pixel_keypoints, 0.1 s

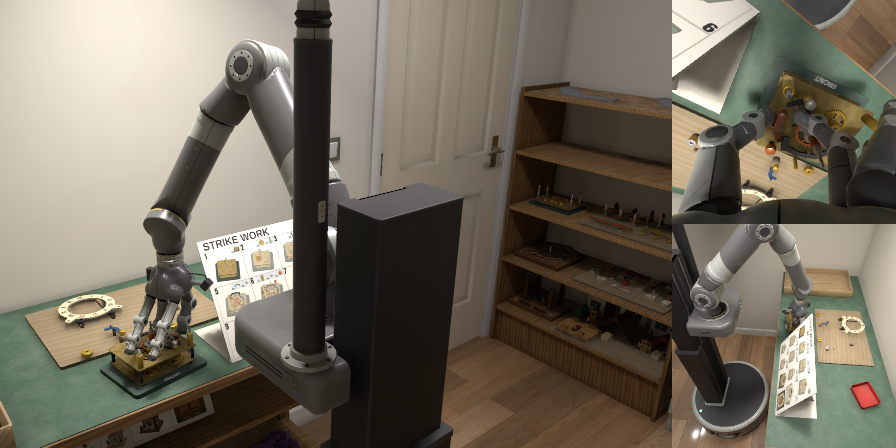R -377 252 1478, -3 94 34, -37 31 -88, 25, tips 0 -26 176, 30 125 157, 0 23 178, -30 125 157. Base. Camera 842, 3 -94 -35

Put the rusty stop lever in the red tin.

R337589500344652497335663503t500506500i500500500m500495500r500500500 B500500500
